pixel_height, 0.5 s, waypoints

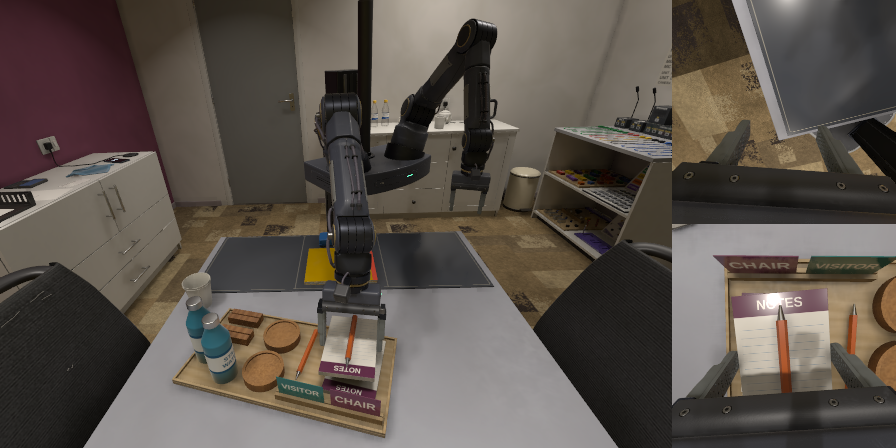R 15 509 460, -4 97 -26, -99 0 16, 104. L 416 449 951, 0 100 0, -93 0 36, 76. Base. Camera 581, -1 46 89, 100 3 0

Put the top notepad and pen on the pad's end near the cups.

R310282147500429500484 L464207133
